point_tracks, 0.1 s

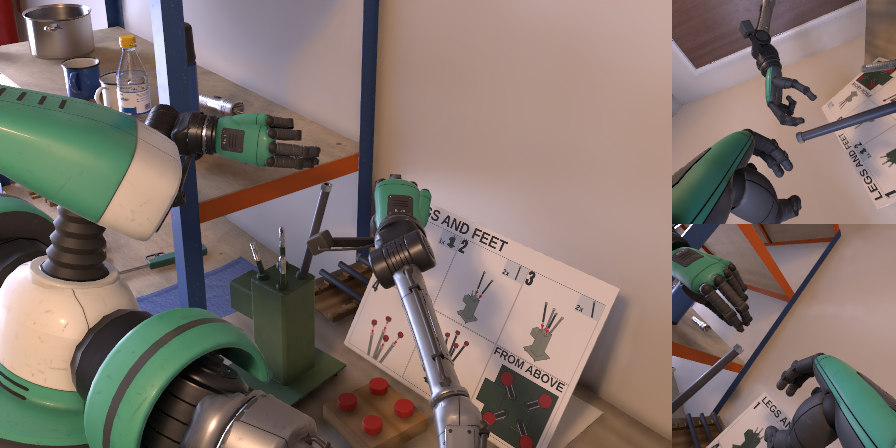R 72 -5 1159, -1 28 96, 9 -96 28, 44, tips 15 17 124, 24 76 125, 6 76 125, -10 40 67, -21 39 60. L -50 -109 1233, 81 -1 58, -57 -20 80, 29, tips 15 -25 125, 23 -69 125, 7 -69 125, -10 -40 66, -22 -39 59. Base. Camera 897, 1 -88 -48
0: (390.0, 193.9, 1.044)
1: (382.5, 240.5, 1.150)
2: (385.6, 198.6, 1.168)
3: (0.015, 0.017, 0.124)
4: (0.024, 0.076, 0.125)
5: (0.006, 0.076, 0.125)
6: (-0.010, 0.040, 0.067)
7: (-0.021, 0.039, 0.060)
10: (234.4, 149.3, 1.163)
11: (294.5, 150.8, 1.252)
12: (311.4, 155.0, 1.213)
13: (0.015, -0.025, 0.125)
14: (0.023, -0.069, 0.125)
15: (0.007, -0.069, 0.125)
16: (-0.010, -0.040, 0.066)
17: (-0.022, -0.039, 0.059)
base: (0.000, 0.000, 0.000)

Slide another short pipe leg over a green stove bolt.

0: (390.2, 193.9, 1.044)
1: (382.6, 240.5, 1.150)
2: (385.6, 198.5, 1.168)
5: (0.006, 0.077, 0.125)
6: (-0.010, 0.041, 0.066)
7: (-0.021, 0.039, 0.059)
10: (255.3, 137.9, 1.177)
11: (306.6, 142.5, 1.275)
12: (326.7, 142.3, 1.239)
16: (-0.010, -0.041, 0.066)
17: (-0.021, -0.039, 0.059)
